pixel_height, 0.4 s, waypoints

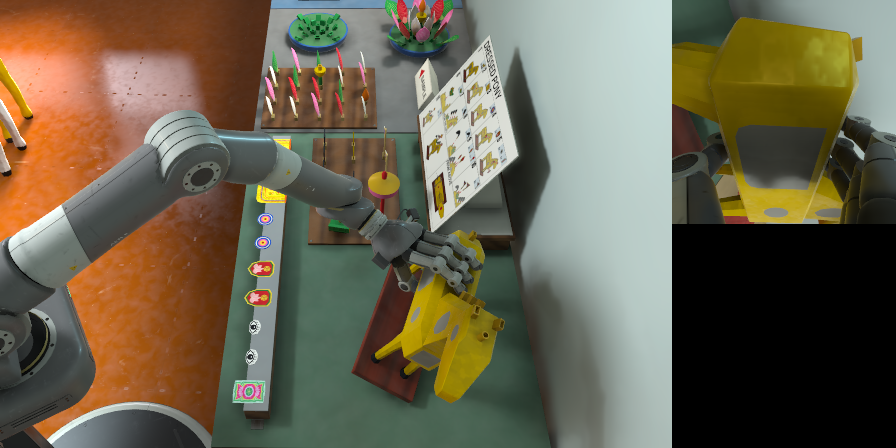R 209 1059 702, 77 41 -49, 38 -91 -16, 103, tips 0 -69 175, 30 68 177, 0 57 178, -30 56 179. Base. Camera 1266, -1 78 63, 100 1 0

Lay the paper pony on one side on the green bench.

R435295195518532535485t500530500i500479501m500490500r500488499
